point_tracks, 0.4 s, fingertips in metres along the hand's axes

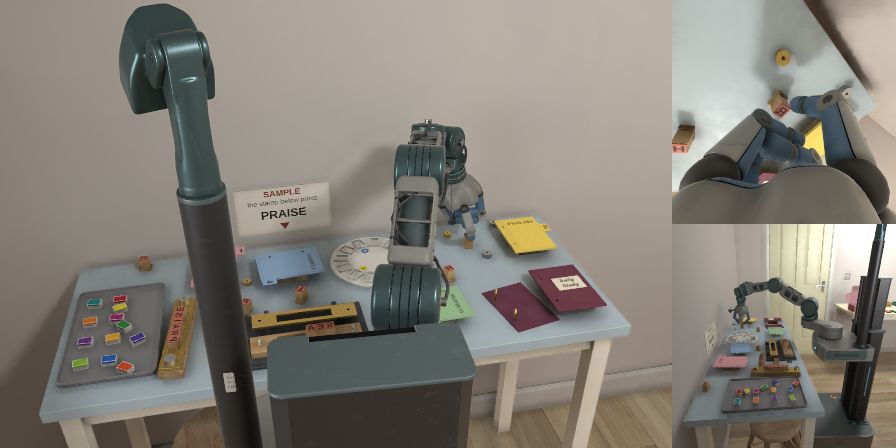R 330 11 1636, 31 77 56, 95 -30 -12, 0, tips 0 23 128, 24 0 158, 0 -17 94, -25 0 158. Base. Camera 920, -4 -86 -52
0: (457.0, 189.4, 1.569)
1: (463.2, 228.8, 1.637)
2: (470.9, 226.4, 1.635)
3 thumb: (0.000, 0.023, 0.128)
4 index: (0.024, 0.000, 0.158)
5 middle: (0.000, -0.017, 0.094)
6 ring: (-0.025, 0.000, 0.158)
base: (0.000, 0.000, 0.000)

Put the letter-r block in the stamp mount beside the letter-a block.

0: (457.2, 196.1, 1.578)
1: (463.0, 235.2, 1.646)
2: (471.0, 232.8, 1.644)
3 thumb: (0.000, 0.026, 0.125)
5 middle: (0.000, -0.019, 0.094)
